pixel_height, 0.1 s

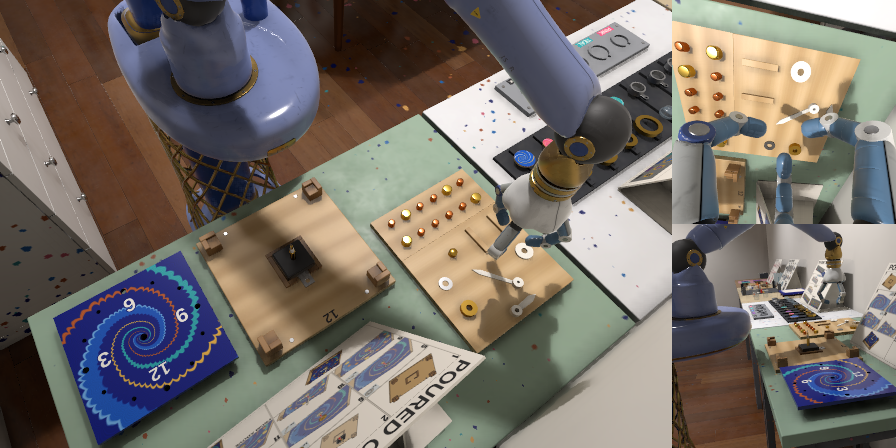R 286 612 332, -1 100 0, 24 0 -97, 42, tips 0 -29 132, 25 15 132, -25 15 132. Base. Camera 715, 1 86 50, 100 -1 0

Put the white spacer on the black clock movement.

R528237079501528499499t500500500i500500500m500500500 B500500500
